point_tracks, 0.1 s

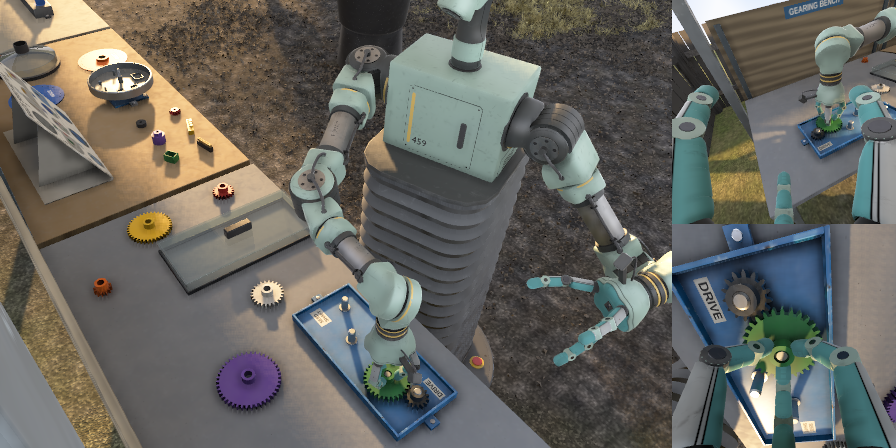R 100 298 1149, 0 73 68, -100 -6 6, 21, tips 0 -21 145, 15 8 144, -16 8 145. L 371 170 957, -93 35 -9, -35 -83 43, 142, tips 0 82 147, 71 -41 147, -71 -41 147. Base. Camera 1042, 2 -73 -68
0: (389.4, 337.1, 1.067)
1: (395.8, 373.7, 1.148)
2: (375.1, 372.2, 1.151)
3: (0.000, -0.021, 0.145)
4: (0.015, 0.008, 0.144)
5: (-0.016, 0.008, 0.145)
10: (623.1, 299.3, 0.969)
11: (534.3, 282.8, 0.993)
12: (585.5, 371.4, 0.922)
13: (0.000, 0.082, 0.147)
14: (0.071, -0.041, 0.147)
15: (-0.071, -0.041, 0.147)
base: (0.000, 0.000, 0.000)

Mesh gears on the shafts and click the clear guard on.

0: (389.2, 338.9, 1.071)
1: (392.0, 375.1, 1.152)
2: (378.6, 374.1, 1.153)
3: (0.000, -0.006, 0.138)
4: (-0.003, -0.002, 0.134)
5: (0.003, -0.004, 0.133)
10: (623.2, 299.3, 0.969)
11: (534.4, 282.8, 0.993)
12: (585.6, 371.5, 0.922)
